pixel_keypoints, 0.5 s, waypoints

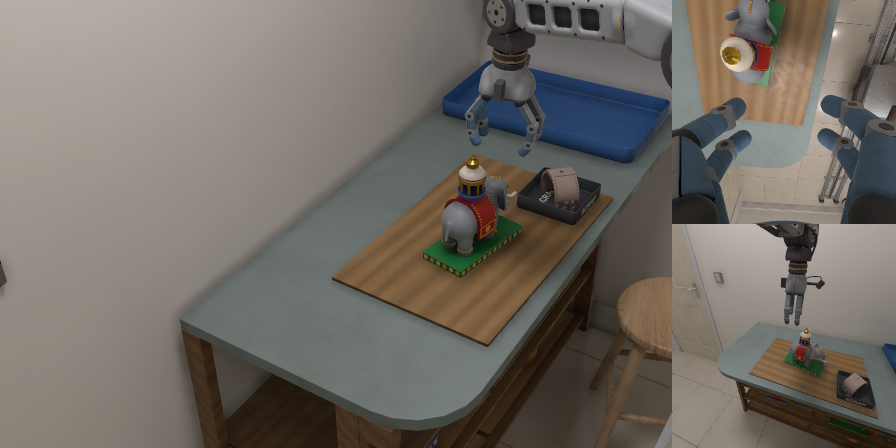R 304 -154 1599, 4 81 58, 88 25 -41, 70, tips 18 -43 146, 18 43 147, -18 43 146, -18 -43 146. Base. Camera 1131, -5 -82 -58

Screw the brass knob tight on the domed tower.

done
